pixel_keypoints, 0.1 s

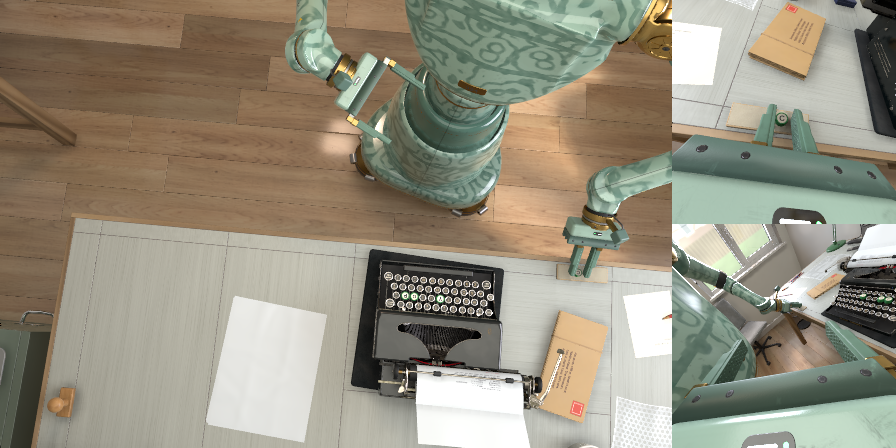R 126 -215 1158, 84 51 17, -53 84 12, 110. L 552 106 1360, -11 89 44, -99 -13 1, 22. Base. Camera 1384, 0 -18 -98

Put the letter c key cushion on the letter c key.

R512281500 L757498500734567500748570500
